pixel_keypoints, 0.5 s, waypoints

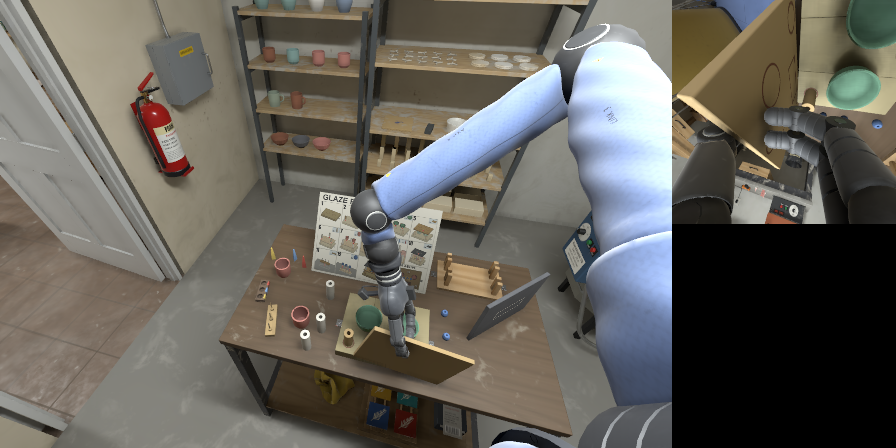R 175 286 751, 29 89 35, 34 -43 84, 1, tips 0 -35 182, 15 -12 153, -15 -12 154. Base. Camera 906, 0 -73 -68

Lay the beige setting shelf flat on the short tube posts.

R573601460572662478572657470t500524494i500489490m500488489 B500500500
